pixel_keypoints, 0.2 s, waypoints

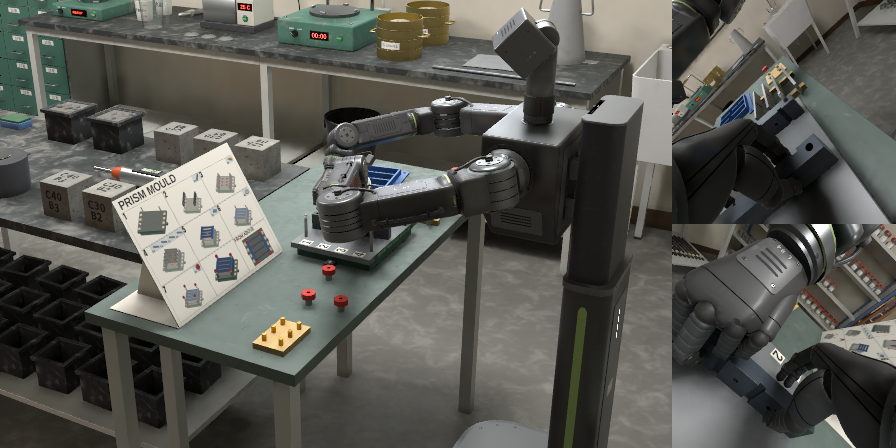R -8 -17 2327, 0 94 35, -38 32 -87, 35, tips 13 15 105, 20 63 105, 6 64 106, -8 34 56, -18 33 50. L 85 2 2299, 1 91 41, -38 39 -84, 14, tips 12 -22 104, 18 -49 106, 6 -49 106, -9 -36 47, -18 -36 43. Base. Camera 1815, -1 -91 -41

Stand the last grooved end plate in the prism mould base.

R496422498500485499492496503t500505500i500497500m500497500r500500501l500500499 L534431499532501502535496497t505463481i498520490m498518489r500500500l500500500
